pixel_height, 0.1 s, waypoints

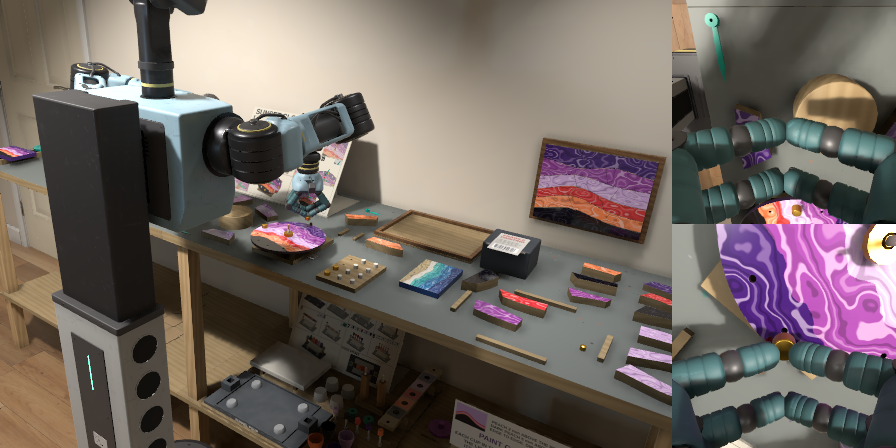R -59 588 1491, 0 100 0, -98 0 -19, 4, tips 19 -10 109, 19 11 109, -19 6 108, -19 -6 108. L -332 523 1540, 0 100 0, 57 0 82, 0, tips 19 8 109, 19 -6 108, -19 -6 108, -19 7 108. Base. Camera 649, 1 38 93, 100 -4 0

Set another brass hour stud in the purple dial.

R306217059500500500496t500503498i500494496m500496498r500504498 L210185126500501500500t500500499i500501499m500501499r500499499 B500500500
